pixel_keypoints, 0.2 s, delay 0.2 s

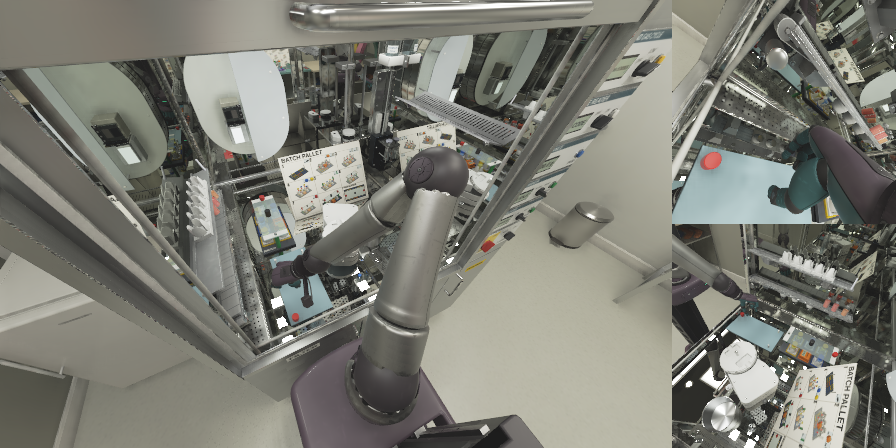R -164 211 762, -1 50 87, -100 3 -3, 26, tips 15 18 125, 15 76 125, 6 44 74, -10 40 66, -21 39 60. Base. Camera 785, 0 -70 -72

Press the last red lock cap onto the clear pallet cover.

R453613458464628458453629457t500500500i500500500m500500500r500500500l500500500 B500500500
